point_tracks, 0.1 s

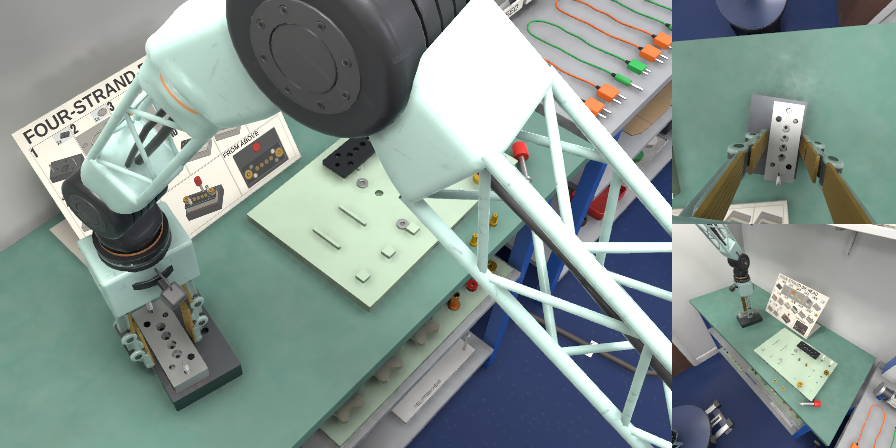R -245 166 1101, -1 61 79, -83 44 -34, 63. Camera 1041, 0 -61 -79
0: (151.7, 292.9, 1.006)
1: (192.7, 323.3, 1.115)
2: (140.7, 351.2, 1.087)

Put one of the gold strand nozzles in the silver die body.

0: (150.1, 283.1, 0.990)
1: (191.7, 314.9, 1.100)
2: (138.9, 343.0, 1.071)
